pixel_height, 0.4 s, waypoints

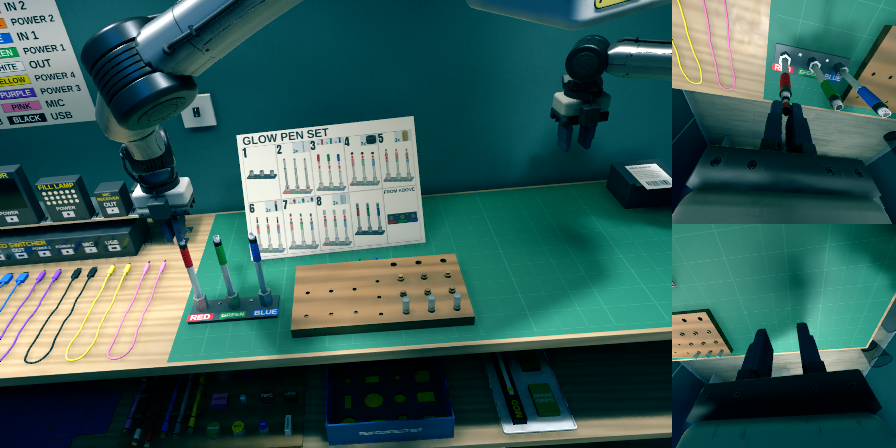R 448 521 1004, 0 100 0, 100 0 9, 32. L -361 551 830, 0 100 0, 100 0 0, 9. Base. Camera 770, -5 56 83, 100 9 0

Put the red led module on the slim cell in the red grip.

R573141249 L175234211500500500497 B500500500
